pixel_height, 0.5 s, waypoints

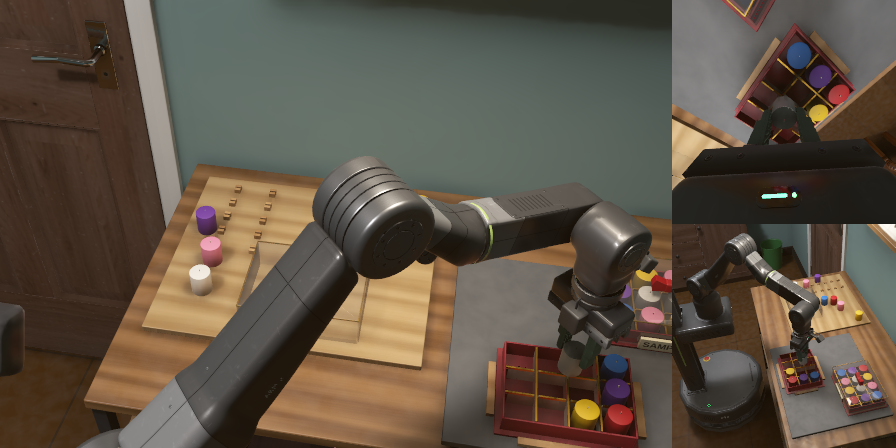R 359 951 751, -1 100 0, 56 0 -83, 35. Base. Camera 1066, 0 68 73, 100 -1 0

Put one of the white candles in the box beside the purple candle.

R592366103500499499490 B500500500
